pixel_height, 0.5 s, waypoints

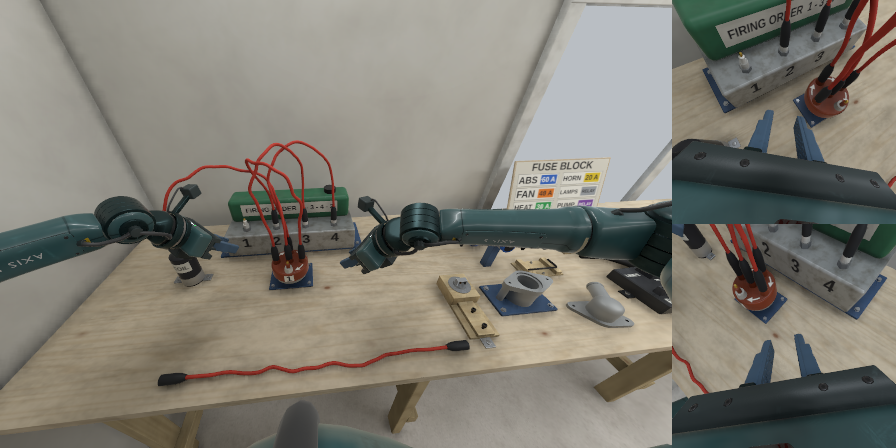R 34 375 391, -51 76 41, 57 -7 82, 30. L -263 355 416, 34 74 58, 81 8 -58, 30. Base. Camera 502, 0 58 82, 100 0 0

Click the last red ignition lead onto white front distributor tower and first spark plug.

R400281114519486435500 L188289129497517561500 B500500500
